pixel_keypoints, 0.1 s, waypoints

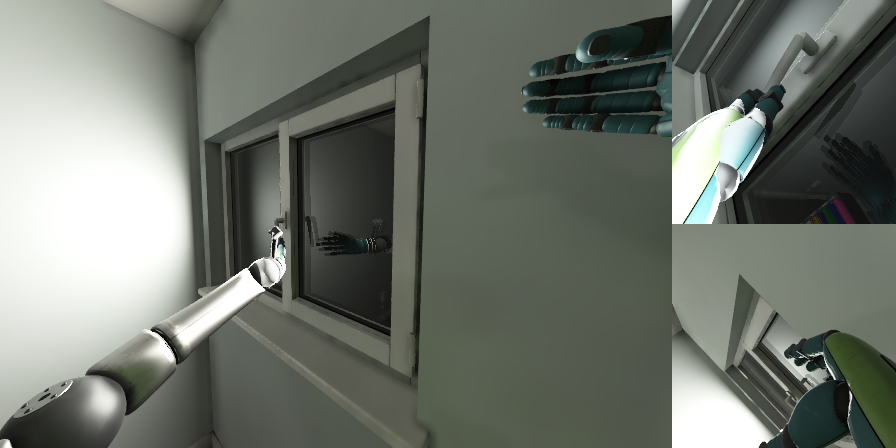R 185 -128 180, -90 -14 42, 44 -38 81, 96, tips 15 -12 123, 21 106 124, 4 106 125, -13 107 122, -28 104 102. L -122 108 750, 65 10 75, 73 17 -66, 29, tips 56 -104 74, 26 -143 96, 5 -153 102, -17 -145 97, -39 -121 88. Camera 1517, 0 -100 -8

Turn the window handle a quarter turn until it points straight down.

R917211502 L430546486465563480457552484t501500500i501500501m499499499r500500500l500498497
